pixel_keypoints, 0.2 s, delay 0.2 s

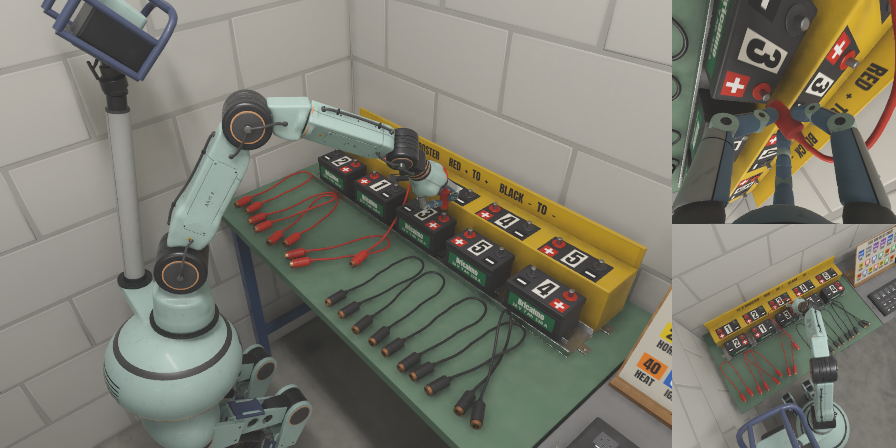R 279 -70 1347, 52 39 76, 61 -79 -1, 20, tips 0 -16 145, 17 9 145, -17 9 145. Base. Camera 949, -5 -79 -61

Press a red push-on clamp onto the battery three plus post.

R589440505603473507609462506t500510495i470490481m529490482 B500500500
